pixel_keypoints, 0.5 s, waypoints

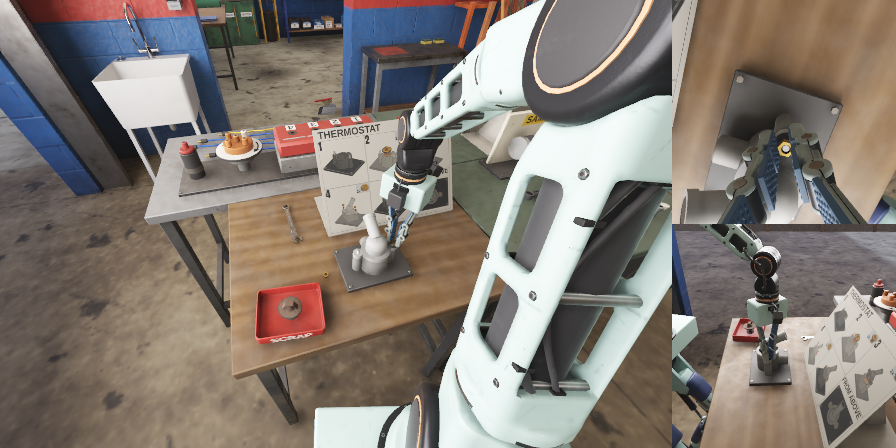R 149 31 675, 0 71 71, 76 46 -46, 12. Base. Camera 1459, 0 -71 -71

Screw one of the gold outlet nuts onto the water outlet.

R568466491560516491559525493
